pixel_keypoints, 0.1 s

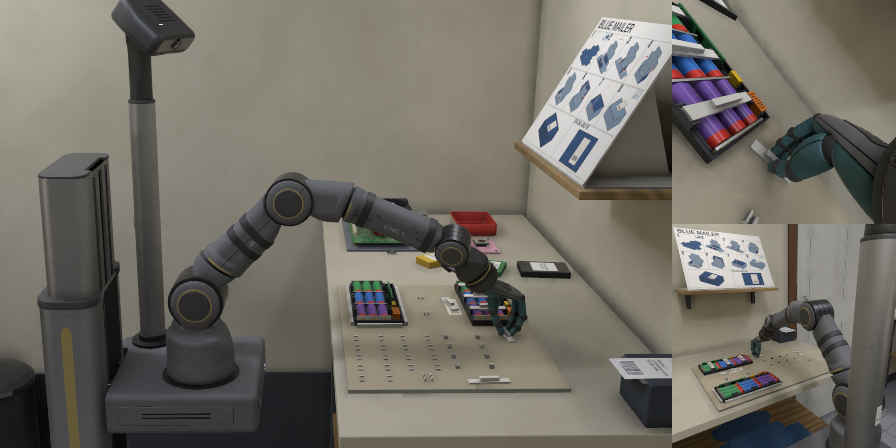R 332 204 1682, 8 96 28, 98 -12 15, 5, tips 13 28 105, 20 46 105, 5 46 106. Base. Camera 668, 1 -96 -27

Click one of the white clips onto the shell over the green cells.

R667569500663656500673654500t502518494i498490497m499492496 B500500500
